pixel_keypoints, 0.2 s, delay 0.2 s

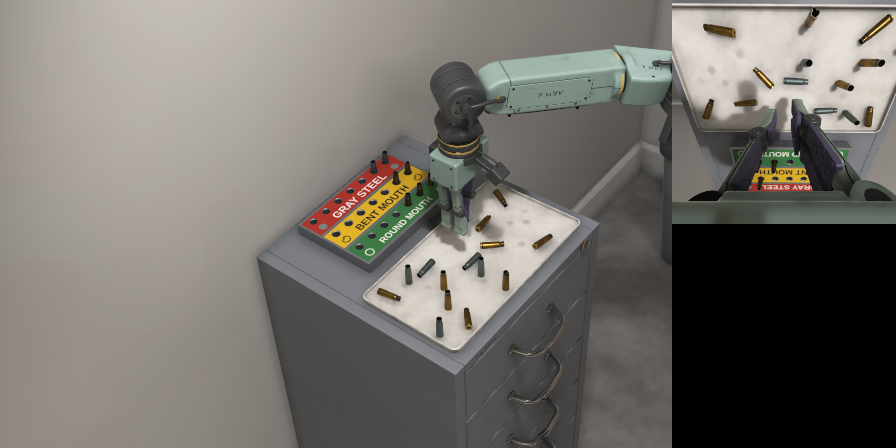R 199 -13 1657, 10 72 69, -66 57 -50, 19. Base. Camera 1998, -10 -73 -68

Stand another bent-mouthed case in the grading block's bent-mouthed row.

R663456459670532461656553460 B500500500
